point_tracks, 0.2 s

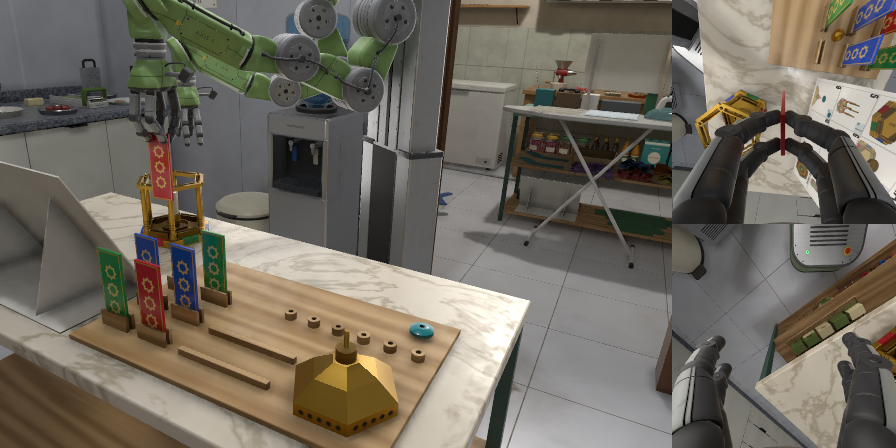R -441 -262 1542, -3 93 35, 43 33 -84, 126, tips 18 -74 147, 18 74 147, -18 74 147, -18 -74 147. L -359 -178 1035, -3 94 35, -38 31 -87, 0, tips 18 6 146, 18 -9 146, -18 -8 146, -18 7 146. Base. Camera 1315, 3 -94 -35
0: (185.2, 94.9, 1.500)
1: (183.8, 131.3, 1.604)
2: (192.8, 140.6, 1.481)
3: (0.018, -0.074, 0.147)
4: (0.018, 0.074, 0.147)
5: (-0.018, 0.074, 0.147)
6: (-0.018, -0.074, 0.147)
10: (151.4, 73.2, 0.994)
11: (153.6, 135.8, 1.027)
12: (160.3, 134.2, 1.044)
13: (0.018, 0.006, 0.146)
14: (0.018, -0.009, 0.146)
15: (-0.018, -0.008, 0.146)
16: (-0.018, 0.007, 0.146)
base: (0.000, 0.000, 0.000)

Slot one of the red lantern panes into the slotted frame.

0: (185.2, 94.9, 1.500)
1: (183.8, 131.4, 1.604)
2: (192.8, 140.6, 1.481)
10: (146.5, 61.5, 1.031)
11: (149.0, 122.2, 1.065)
12: (155.2, 120.8, 1.082)
13: (0.018, -0.010, 0.137)
14: (0.018, 0.014, 0.135)
15: (-0.018, 0.013, 0.135)
16: (-0.018, -0.014, 0.134)
